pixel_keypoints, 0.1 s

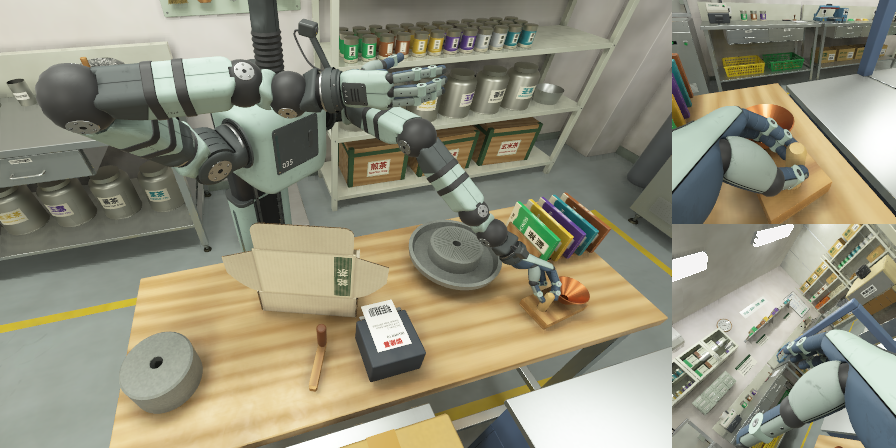R 121 -235 498, 88 -43 21, 44 57 -69, 81, tips 13 -10 103, 18 89 104, 3 90 105, -11 90 102. L 509 175 811, 19 98 -9, -97 17 -19, 15, tips 13 -26 104, 20 -53 106, 6 -53 105, -8 -34 55. Base. Camera 747, 0 -73 -68

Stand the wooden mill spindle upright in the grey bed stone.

R510305500 L698530492706605493714603490t502484495i499507497m499507497r500500498 B500500500
